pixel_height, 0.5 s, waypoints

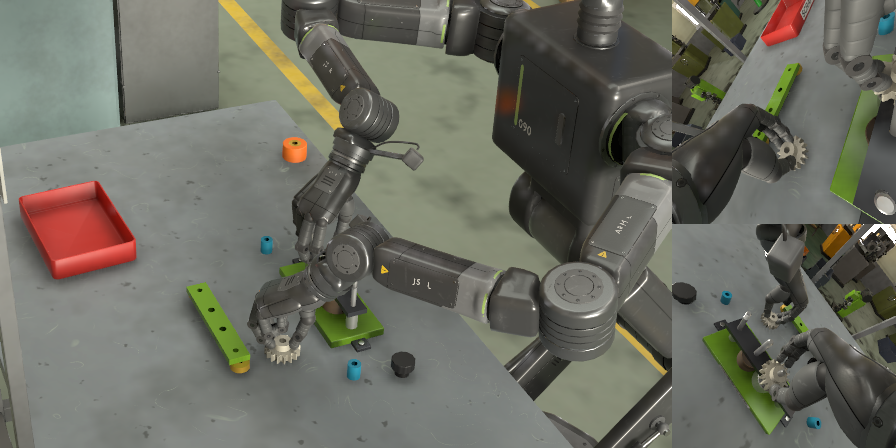R 42 1023 1407, 0 100 0, -64 0 -77, 33, tips 15 23 124, 24 71 125, 6 71 125, -10 40 66, -22 39 59. L -18 1079 1263, 0 100 0, 97 0 -25, 16, tips 14 -31 124, 24 -61 126, 5 -61 125, -10 -43 56, -22 -42 51. Base. Camera 1106, 3 57 82, 100 -6 0

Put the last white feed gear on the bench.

R325253081500500500471t502517497i500491500m500489499r500500498l501500499 L282337028500500499507t500504500i500496500m500496500r500500500l501500501 B500500500
